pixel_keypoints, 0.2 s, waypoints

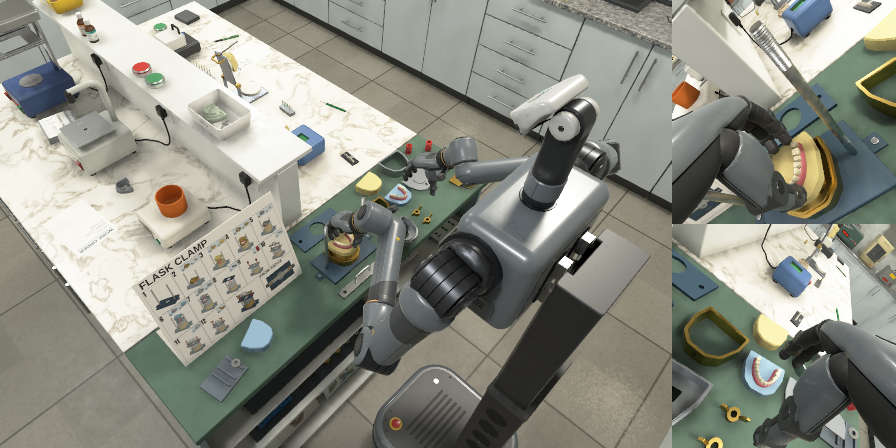R 264 -128 1585, 0 62 78, -72 -55 43, 81, tips 17 -2 124, 28 95 125, 6 96 125, -17 96 121. L 32 39 1501, -1 63 78, 70 55 -45, 48, tips 17 -14 124, 26 -79 125, 6 -79 124, -15 -79 121. Base. Camera 2180, 0 -63 -78

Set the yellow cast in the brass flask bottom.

R588396500594449501571427499t500499500i500500500m500500500r500500500 L511481503516527505504513500t502474495i499514498m500508498r500503500 B500500500
